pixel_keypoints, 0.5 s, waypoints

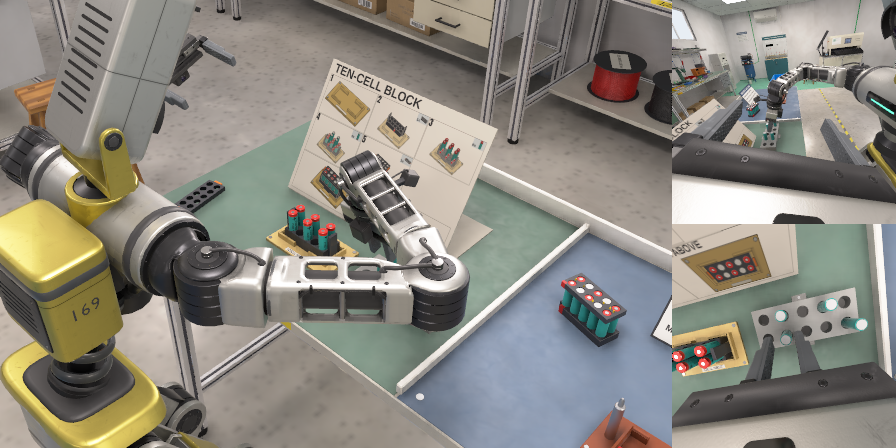R 86 47 1379, 21 62 76, 71 44 -55, 30. L -228 -251 1328, 75 46 -47, -64 69 -34, 110. Base. Camera 996, 0 -78 -62

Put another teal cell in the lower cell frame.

R533493513536544512556563512 L325248500 B500500500
